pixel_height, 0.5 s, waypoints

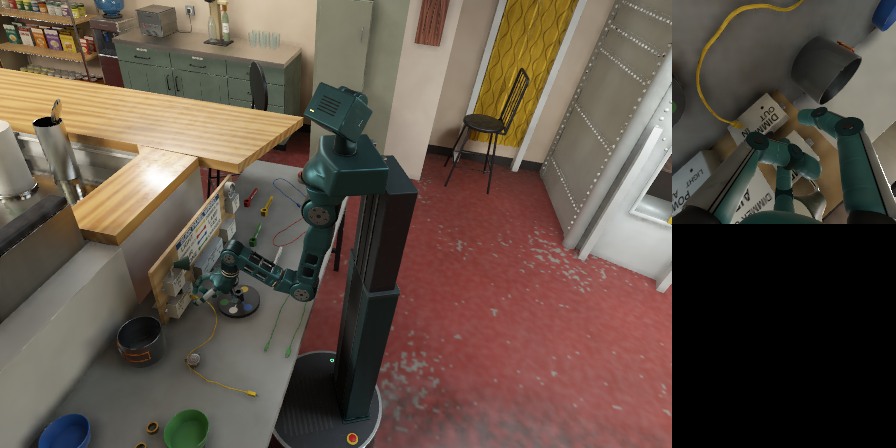R -389 1131 988, -73 66 -18, -62 -75 -24, 40, tips 0 29 106, 24 14 152, -24 14 153. Base. Camera 1269, 5 61 79, 100 -8 0

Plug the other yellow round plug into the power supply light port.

R194322146509408506501t500500500i500499500m500500500
